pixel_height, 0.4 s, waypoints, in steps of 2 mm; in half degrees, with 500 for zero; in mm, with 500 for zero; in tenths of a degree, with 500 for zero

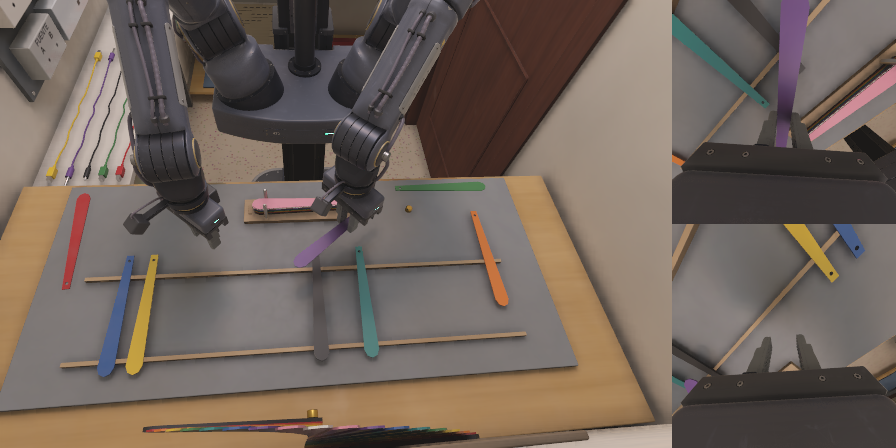R -203 631 350, 0 100 0, -81 0 59, 35. L 68 632 395, 1 100 -1, -70 1 72, 19. Base. Camera 1552, 6 85 52, 100 -7 0

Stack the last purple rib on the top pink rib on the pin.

R143264460500450501500 L326199460501550500494 B500500500
